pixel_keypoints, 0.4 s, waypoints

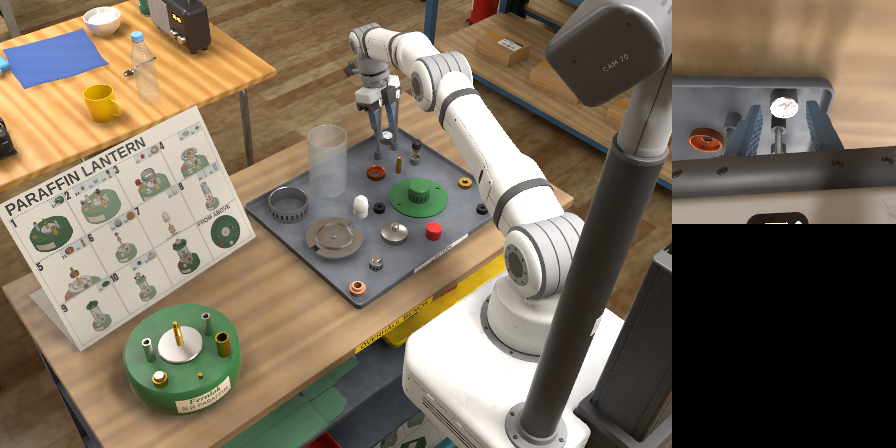R 121 -228 1734, 22 83 50, 68 -50 53, 44. Base. Camera 1074, 0 -72 -69

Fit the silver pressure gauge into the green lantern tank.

R539296504540372504557355504 B500500500
